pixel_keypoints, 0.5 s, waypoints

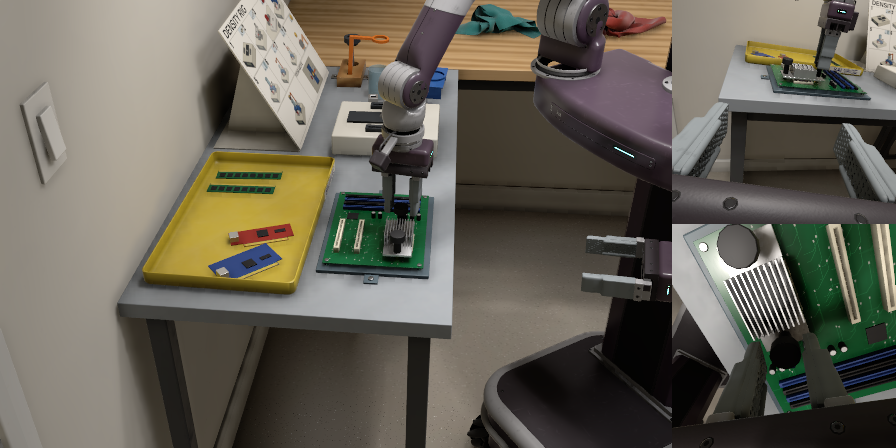R 115 -33 1377, 3 83 55, -95 -15 28, 34. L 392 60 1213, -94 -9 32, 32 -51 80, 94. Base. Camera 1609, -3 -83 -55

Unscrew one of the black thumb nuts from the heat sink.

R566379500570472502560468498 L837570500755527500751589500 B500500500
